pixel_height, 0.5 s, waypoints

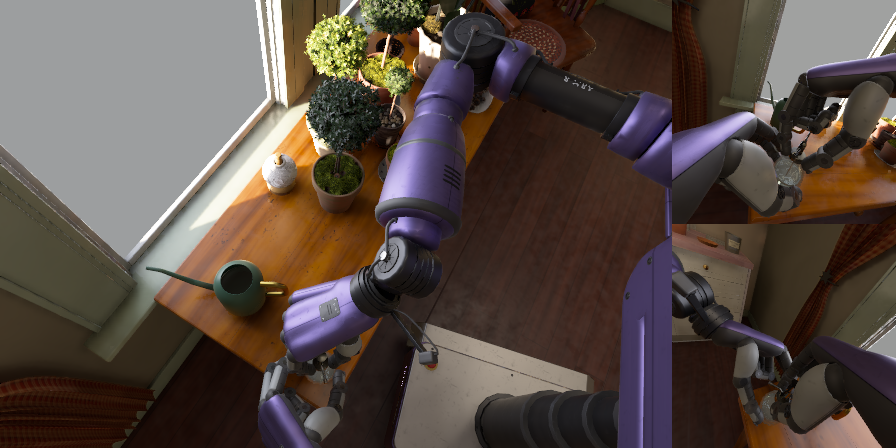R 21 958 128, 4 98 -19, -98 0 -20, 10, tips 25 55 217, 31 106 218, 10 76 116, -17 71 104, -37 71 94. L 17 1022 125, 37 58 73, 89 -1 -45, 63, tips 27 -36 218, 42 -125 220, 11 -126 219, -18 -74 99, -39 -73 90. Camera 1062, 5 90 43, 100 -5 0

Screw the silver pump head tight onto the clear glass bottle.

R321362103501541500490t502527492i501474491m502502494r499503495l499503495 L319369039501465501485t502467493i498516497m500515496r500499500l501500500
